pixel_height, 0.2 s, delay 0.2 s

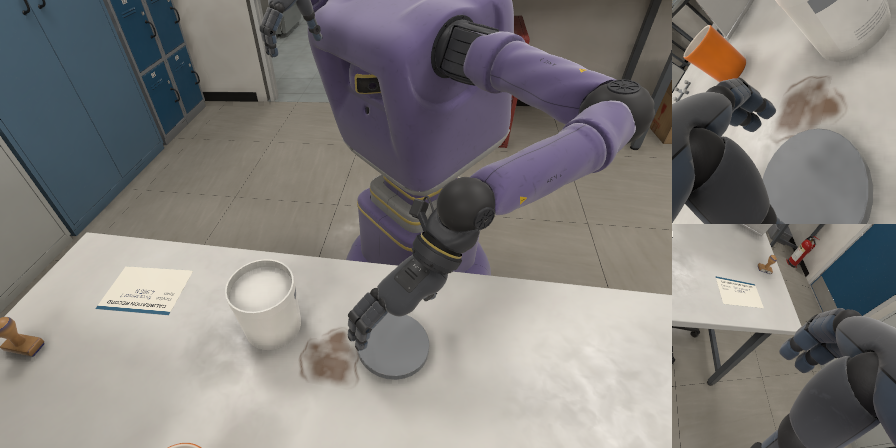R -105 255 834, 0 100 0, -85 0 -53, 83, tips 17 -11 104, 26 92 107, 7 92 107. L 40 513 360, 0 100 -1, 85 0 53, 83, tips 17 27 94, 26 -109 96, 7 -109 96. Camera 568, -6 66 75, 100 9 0

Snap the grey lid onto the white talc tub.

R294040313500500500500 L392333029t500500500i500500500m500500500
